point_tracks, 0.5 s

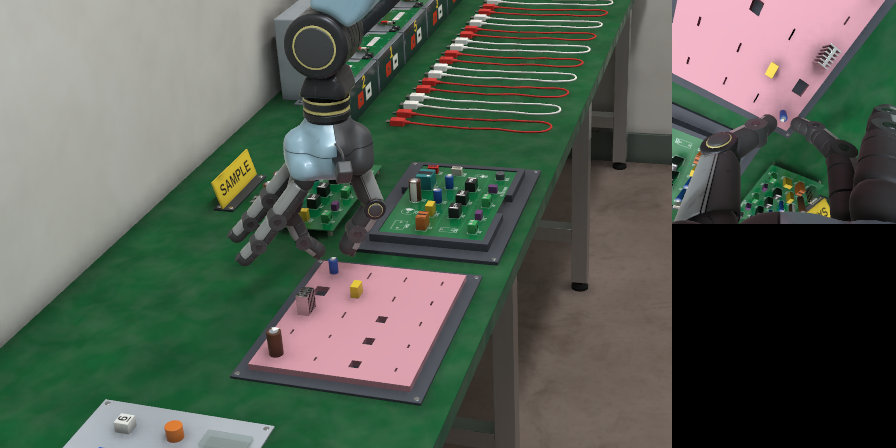R -5 23 1483, 3 90 44, -99 10 -13, 18, tips 0 -22 176, 30 118 163, 0 19 178, -30 123 159. Camera 736, -9 -89 -45
0: (327.6, 156.4, 1.430)
1: (344.9, 238.7, 1.486)
2: (316.8, 241.6, 1.481)
3: (0.000, -0.022, 0.176)
4: (0.030, 0.118, 0.163)
5: (0.000, 0.019, 0.178)
6: (-0.030, 0.123, 0.159)

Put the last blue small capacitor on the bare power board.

0: (327.8, 158.8, 1.432)
1: (344.9, 240.9, 1.487)
2: (316.9, 243.9, 1.482)
3: (0.000, -0.021, 0.176)
4: (0.030, 0.122, 0.159)
6: (-0.030, 0.125, 0.156)
